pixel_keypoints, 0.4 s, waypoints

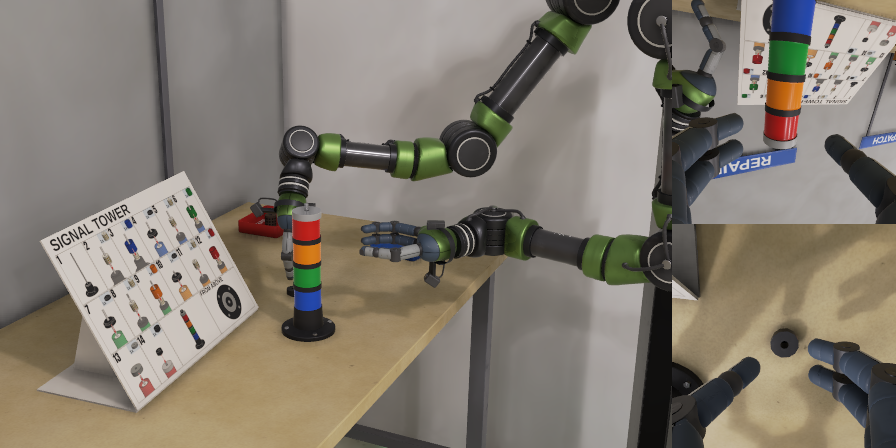R -85 85 1868, 1 95 32, 17 -32 93, 38, tips 0 -28 146, 12 27 147, -12 27 146. L 60 34 1672, -100 -1 6, -6 33 -94, 65, tips 0 42 146, 12 -40 146, -12 -40 146. Base. Camera 744, -1 -95 -32

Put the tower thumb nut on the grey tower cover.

R456508508454601506461583509t500500500i500500500m500500500 L599528500532540498533514501t500500500 B500500500
